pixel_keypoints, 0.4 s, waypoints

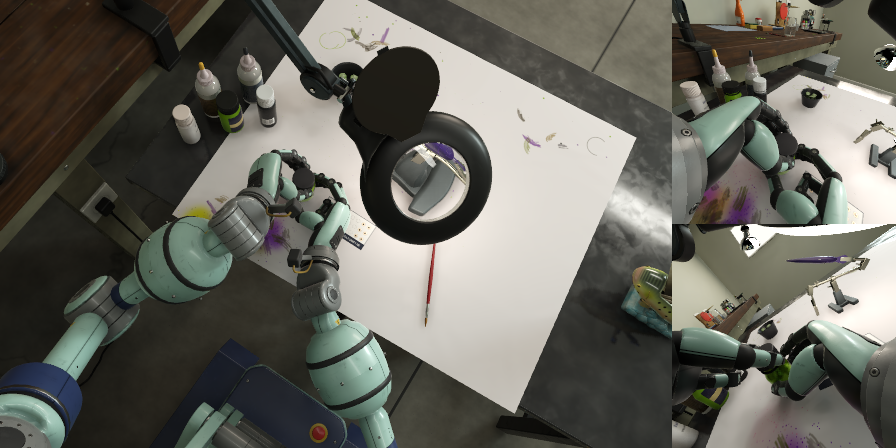R -53 -64 1002, -54 -63 56, 83 -53 21, 35, tips 14 20 124, 24 69 125, 5 69 125, -10 43 56. L -57 -78 968, 54 6 84, 32 91 -27, 28, tips 12 -23 124, 25 -65 125, 8 -67 126, -10 -42 56. Camera 973, 5 -30 -95

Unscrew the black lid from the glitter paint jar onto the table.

R507509501462454503480437500t506543483i497479493m500478491r500500500 L424430493471443501461421495t510461484i495520493m498521490r500499500
